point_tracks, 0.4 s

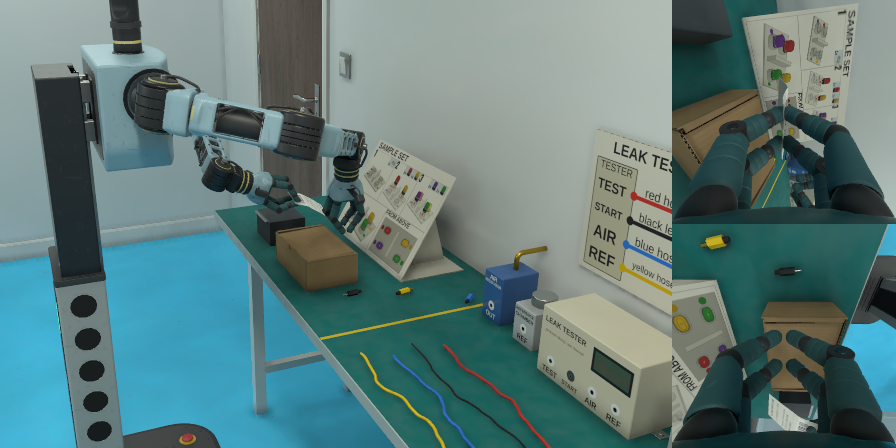R 18 2 1846, -5 86 52, -91 17 -37, 3, tips 19 -9 131, 19 10 131, -19 10 131, -19 -10 131. L -114 -70 1989, 84 25 48, 42 -86 -29, 0, tips 19 5 129, 19 -4 130, -19 -6 129, -19 4 130. Base. Camera 831, 1 -93 -36
0: (344.9, 181.0, 1.784)
1: (346.4, 222.9, 1.850)
2: (338.0, 224.5, 1.841)
3: (0.019, -0.009, 0.131)
4: (0.019, 0.010, 0.131)
5: (-0.019, 0.010, 0.131)
6: (-0.019, -0.010, 0.131)
10: (252.3, 184.7, 1.932)
11: (293.9, 193.7, 1.986)
12: (290.9, 200.2, 1.992)
13: (0.019, 0.005, 0.129)
14: (0.019, -0.004, 0.130)
15: (-0.019, -0.006, 0.129)
16: (-0.019, 0.004, 0.130)
base: (0.000, 0.000, 0.000)

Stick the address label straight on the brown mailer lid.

0: (345.1, 181.2, 1.783)
1: (346.6, 223.1, 1.849)
2: (338.2, 224.7, 1.841)
6: (-0.019, -0.009, 0.131)
10: (264.9, 193.0, 1.853)
11: (305.7, 206.2, 1.913)
12: (302.2, 213.0, 1.916)
13: (0.019, -0.016, 0.115)
14: (0.019, 0.030, 0.103)
15: (-0.019, 0.026, 0.106)
16: (-0.019, -0.031, 0.102)
